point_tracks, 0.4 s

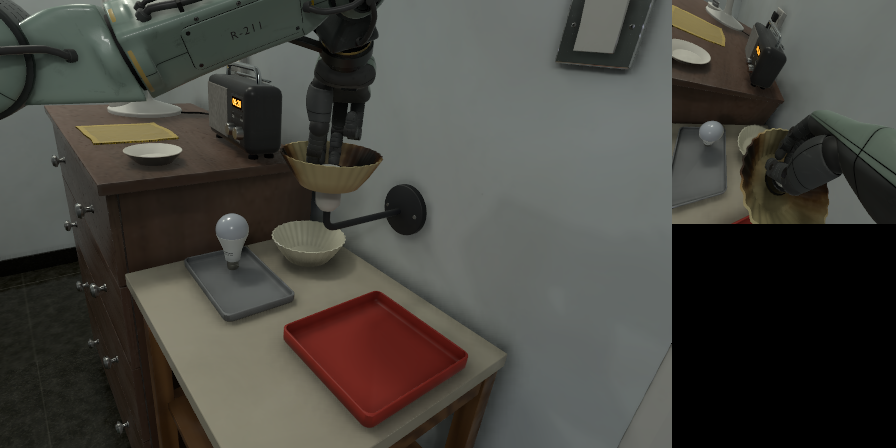R -16 -98 623, -9 91 41, 9 -40 91, 9, tips 39 50 144, 31 77 150, 9 80 151, -13 49 74. Camera 421, 9 -91 -40
0: (331.5, 74.7, 0.574)
1: (323.7, 160.9, 0.610)
2: (325.8, 155.9, 0.637)
3: (0.039, 0.050, 0.144)
4: (0.031, 0.077, 0.150)
5: (0.009, 0.080, 0.151)
6: (-0.013, 0.049, 0.074)

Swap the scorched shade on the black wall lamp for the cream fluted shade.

0: (338.0, 78.7, 0.569)
1: (328.3, 169.7, 0.584)
2: (333.3, 156.8, 0.651)
3: (0.021, 0.017, 0.149)
4: (0.031, 0.090, 0.150)
5: (0.008, 0.091, 0.150)
6: (-0.013, 0.049, 0.080)
